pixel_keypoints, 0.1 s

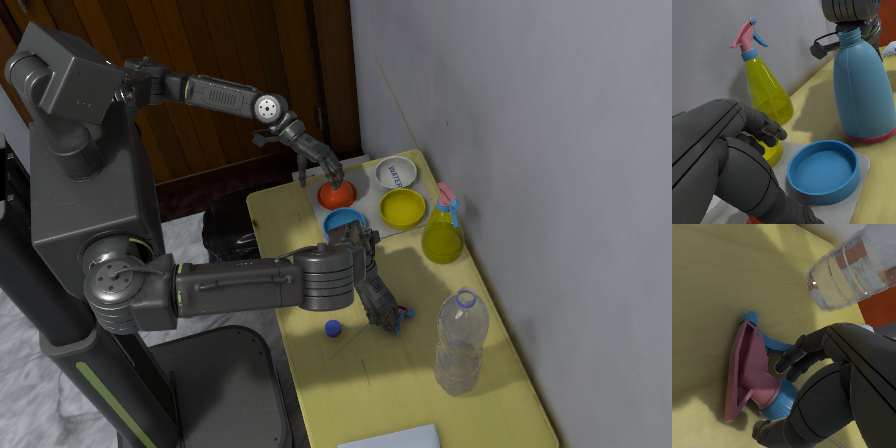R 88 194 1528, -9 64 76, 72 57 -39, 44, tips 13 11 104, 20 68 105, 5 67 105, -8 34 56, -17 33 50. L -38 -91 1648, 18 88 43, -85 -8 52, 76, tips 13 5 105, 18 -82 106, 4 -84 106, -10 -82 102, -24 -82 89. Base. Camera 2083, -8 -58 -81

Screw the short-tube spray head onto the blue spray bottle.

R549586500529621500552649500t500500500i500500500m500500500r500500500l500500500 L474372506463453488501450486t499515494i500484493m500485494r500484495l501489493 B500500500
